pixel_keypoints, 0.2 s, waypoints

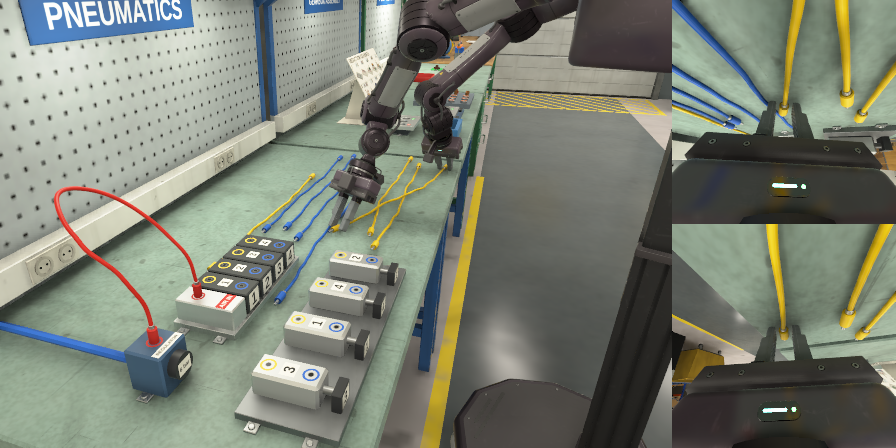R 341 -183 1513, 28 51 82, -88 -20 43, 22. L 7 0 1136, -40 92 -3, 73 29 -62, 22. Base. Camera 510, 0 -90 -43

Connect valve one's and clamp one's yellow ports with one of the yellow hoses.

R603375500610413503604411497 L522430500504502506498498494 B500500500
